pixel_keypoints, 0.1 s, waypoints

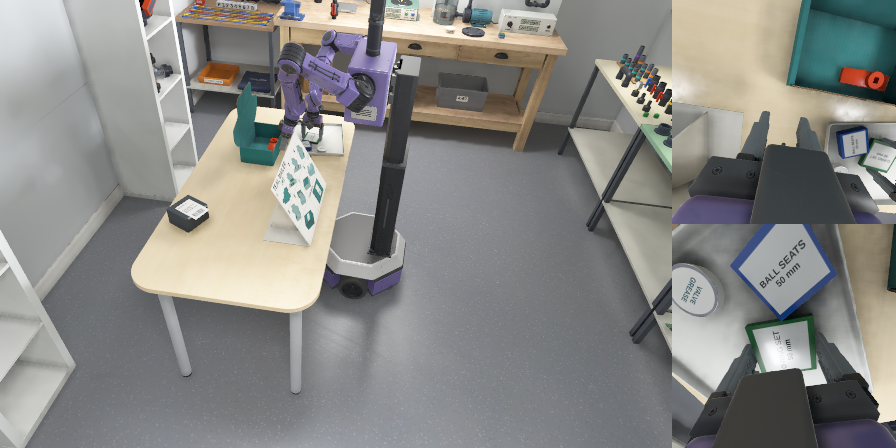R -124 -455 2462, -6 75 66, -96 -22 16, 83. L -241 -368 2185, -31 69 66, 15 -65 75, 40. Base. Camera 1315, 6 -75 -66

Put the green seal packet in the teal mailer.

R476327490483360491467356490 L454348500449375500446385500 B500500499
